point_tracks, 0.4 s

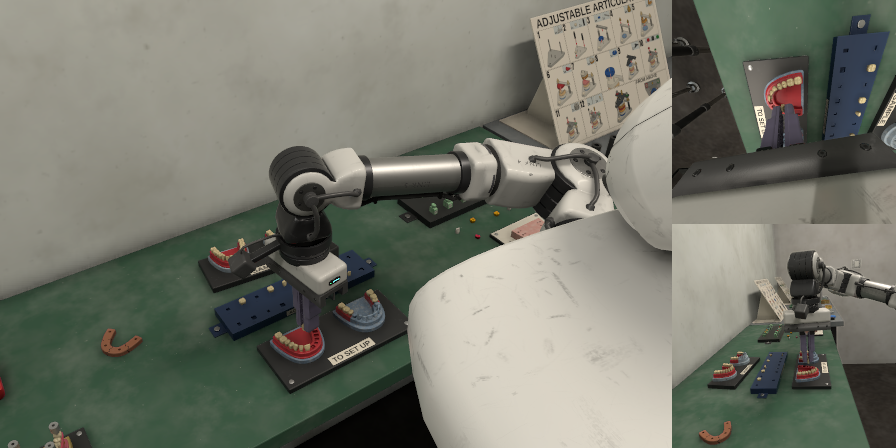R -39 130 882, 1 80 60, -67 -44 60, 5. Base. Camera 689, -1 -80 -60
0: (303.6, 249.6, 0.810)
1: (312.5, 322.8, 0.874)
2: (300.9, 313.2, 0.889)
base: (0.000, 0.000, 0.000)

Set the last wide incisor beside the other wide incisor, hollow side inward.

0: (311.4, 261.2, 0.802)
1: (319.6, 333.0, 0.868)
2: (309.6, 325.4, 0.880)
